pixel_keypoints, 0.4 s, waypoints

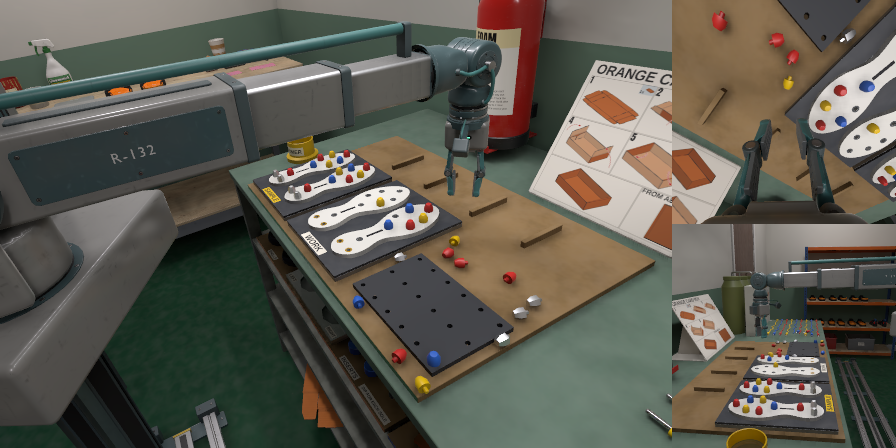R 243 -71 802, 12 83 54, -94 -8 32, 32. Base. Camera 525, -12 -83 -54

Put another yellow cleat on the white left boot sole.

R629353502640444501612442501 B455578368
